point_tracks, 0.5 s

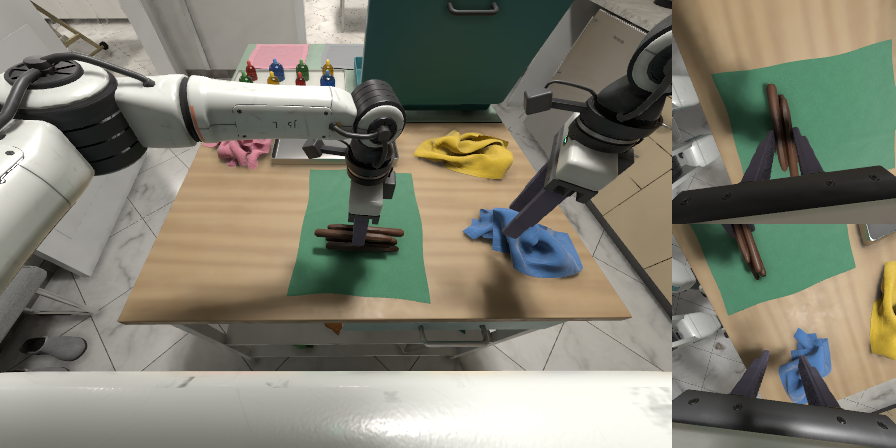R 319 -11 440, 0 57 82, 53 -70 48, 54. L 48 15 517, 0 57 82, 10 -81 57, 32. Base. Head 0 55. Camera 1310, 0 -57 -82
0: (567.4, 164.7, 0.341)
1: (511.6, 231.5, 0.422)
2: (519.3, 202.7, 0.458)
10: (363.6, 190.8, 0.418)
11: (358.8, 220.1, 0.532)
12: (357.6, 241.0, 0.502)
base: (0.000, 0.000, 0.000)
head: (-0.001, 0.962)

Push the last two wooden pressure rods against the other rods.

0: (567.3, 173.1, 0.339)
1: (506.0, 234.0, 0.425)
2: (523.3, 213.8, 0.450)
10: (367.6, 197.0, 0.429)
11: (361.5, 226.0, 0.539)
12: (361.4, 243.0, 0.515)
